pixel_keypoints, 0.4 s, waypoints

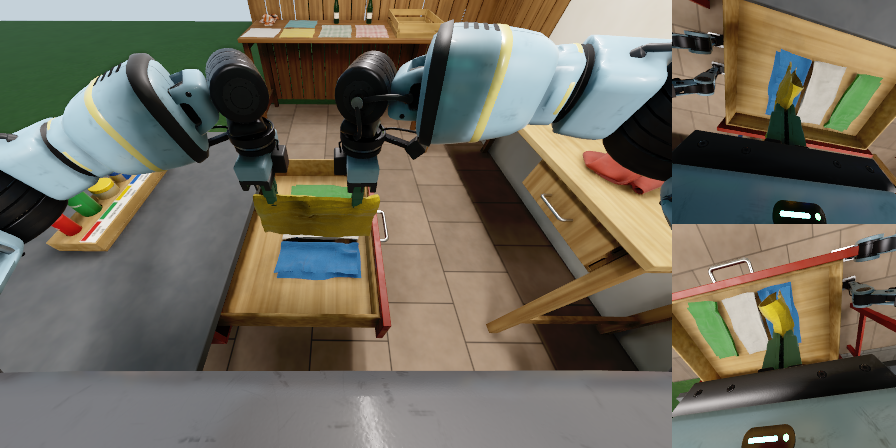R 42 -48 458, 1 62 78, 0 78 -62, 2. L -129 -53 458, 0 61 79, 0 -79 61, 2. Base. Head 0 52. Camera 1296, 0 -62 -79

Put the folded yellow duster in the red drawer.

R519526498516572490516582498 L414524498432569491431579499 B500500500
